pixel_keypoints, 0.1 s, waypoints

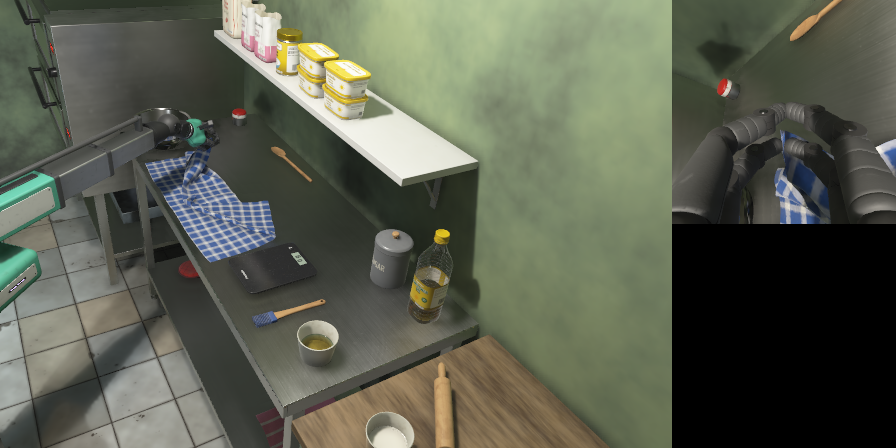R -449 -310 1995, 35 3 93, 30 94 -14, 0, tips 18 -3 147, 18 7 147, -18 8 146, -18 -9 146. Camera 1039, 9 -82 -56

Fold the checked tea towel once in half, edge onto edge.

R359362500378367500380375500t500516491i500477488m500482490r500519490
